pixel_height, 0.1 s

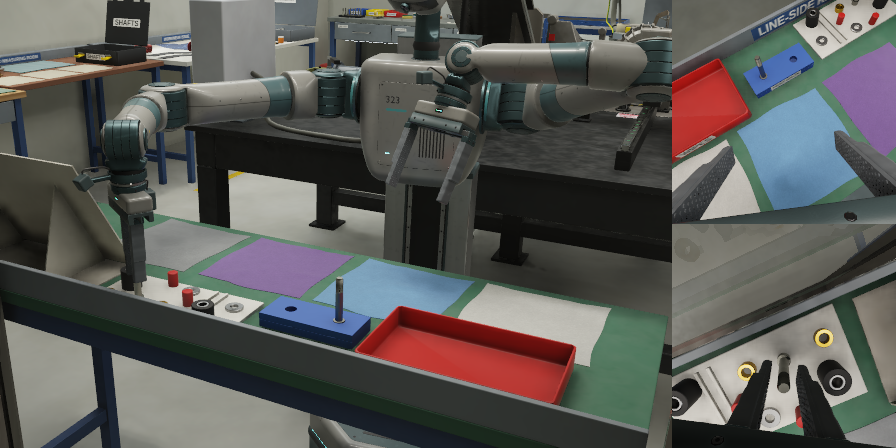R -374 572 1303, 0 100 0, -52 0 85, 32. L 164 419 1375, -35 89 -29, -63 0 77, 128. Base. Camera 645, 1 34 94, 100 -1 0

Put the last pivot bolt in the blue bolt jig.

R136271072499500501468
